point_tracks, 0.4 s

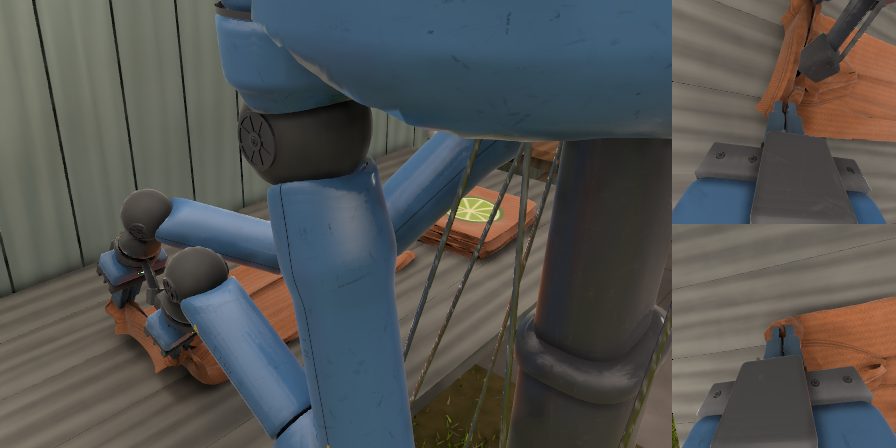R -363 125 1078, -39 62 68, 69 -30 66, 7. L -240 182 946, -31 52 79, 68 -46 57, 7. Base. Camera 652, 0 -91 -42
0: (134.4, 254.8, 0.997)
1: (115.3, 299.0, 1.069)
2: (129.5, 293.1, 1.087)
10: (185.0, 311.2, 0.851)
11: (182.4, 339.2, 0.953)
12: (167.9, 349.3, 0.938)
base: (0.000, 0.000, 0.000)

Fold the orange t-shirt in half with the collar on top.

0: (142.0, 241.6, 1.000)
1: (121.6, 286.9, 1.072)
2: (135.4, 281.8, 1.089)
10: (190.5, 295.2, 0.851)
11: (189.5, 324.3, 0.955)
12: (175.2, 334.5, 0.940)
